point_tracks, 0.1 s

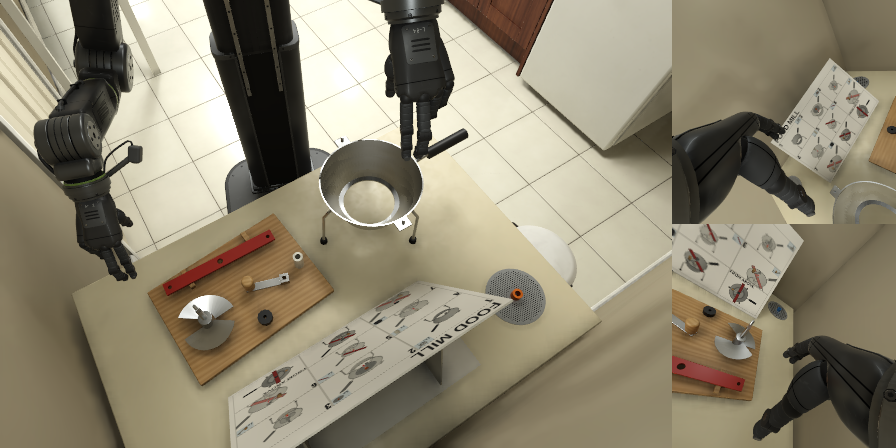R -354 41 767, 1 47 88, 20 86 -46, 81, tips 13 -11 103, 20 89 104, 5 90 105, -8 34 56, -18 33 50. L 80 -128 554, 1 47 88, -21 -86 46, 81, tips 13 11 103, 20 -89 104, 5 -90 105, -9 -33 56, -18 -33 50. Base. Camera 857, -1 -47 -88
0: (92.9, 212.5, 0.661)
1: (127.4, 221.7, 0.790)
2: (126.8, 274.2, 0.743)
3: (0.013, -0.011, 0.103)
4: (0.020, 0.089, 0.104)
5: (0.005, 0.090, 0.105)
6: (-0.008, 0.034, 0.056)
7: (-0.018, 0.033, 0.050)
10: (414.6, 37.9, 0.448)
11: (389.6, 89.5, 0.577)
12: (412.0, 151.5, 0.530)
13: (0.013, 0.011, 0.103)
14: (0.020, -0.089, 0.104)
15: (0.005, -0.090, 0.105)
16: (-0.009, -0.033, 0.056)
17: (-0.018, -0.033, 0.050)
base: (0.000, 0.000, 0.000)

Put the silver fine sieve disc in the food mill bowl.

0: (91.7, 213.1, 0.661)
1: (126.5, 222.2, 0.790)
2: (125.9, 274.6, 0.744)
3: (0.013, -0.010, 0.103)
6: (-0.009, 0.033, 0.056)
7: (-0.017, 0.033, 0.050)
10: (412.1, 38.1, 0.447)
11: (387.9, 89.7, 0.577)
12: (410.1, 151.7, 0.530)
13: (0.013, 0.010, 0.103)
base: (0.005, 0.027, -0.056)
